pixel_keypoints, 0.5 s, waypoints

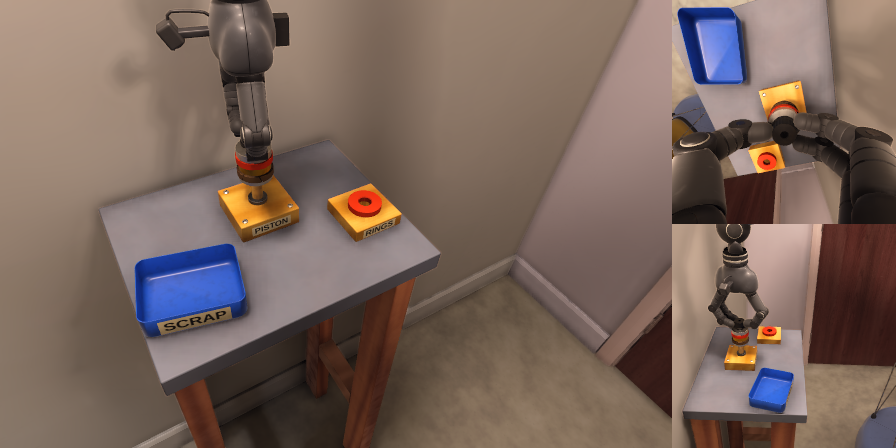R -106 -107 593, -5 71 70, -25 -69 68, 22, tips 0 -24 158, 15 20 161, -15 22 161. Camera 476, 5 -71 -70

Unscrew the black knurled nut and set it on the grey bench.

R407222486417372496414353480t500507497i500492495m500492496
